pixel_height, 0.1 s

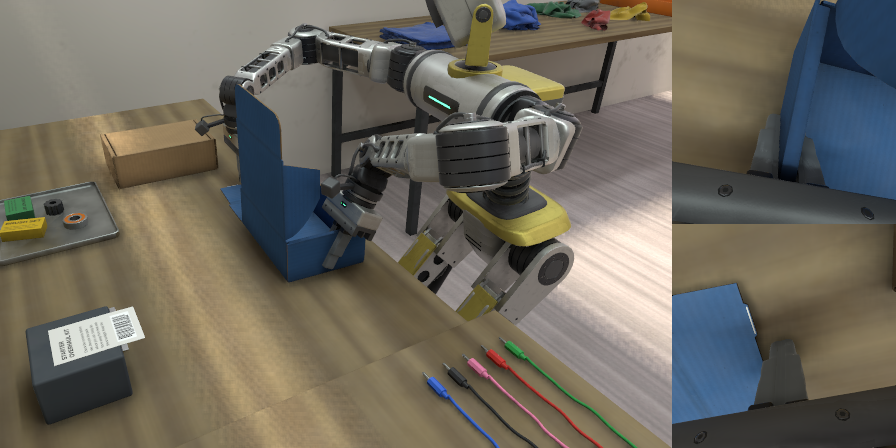R -210 595 1215, 0 100 0, -48 0 88, 0. L -7 580 852, -43 87 -24, -48 0 88, 9. Base. Camera 607, 1 51 86, 100 -1 0

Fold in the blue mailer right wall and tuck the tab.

R244179008500500500500 L326262020499500501498 B500500500
